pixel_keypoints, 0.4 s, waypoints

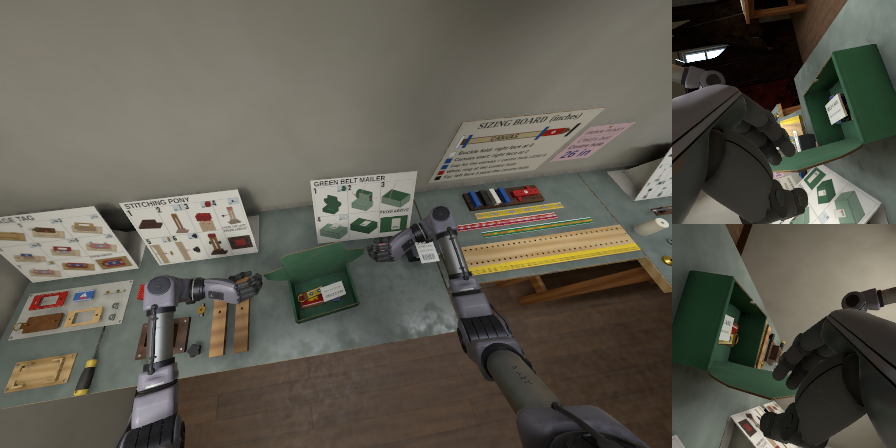R 136 81 782, -78 -4 63, -41 79 -45, 31, tips 15 24 125, 23 70 125, 5 70 125, -13 71 122, -33 71 110. L -271 178 730, 53 -36 77, -80 -52 31, 31, tips 15 -24 124, 23 -70 125, 5 -71 125, -13 -71 122, -33 -71 109. Base. Head -12 62. Camera 1802, 0 -47 -88

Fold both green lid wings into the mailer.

R568537510536521504532544498t500499500i500500500r500499499l500500500 L382612504412572502423587502t500500500i500501500m500500500r500501500l500500500 B500500500
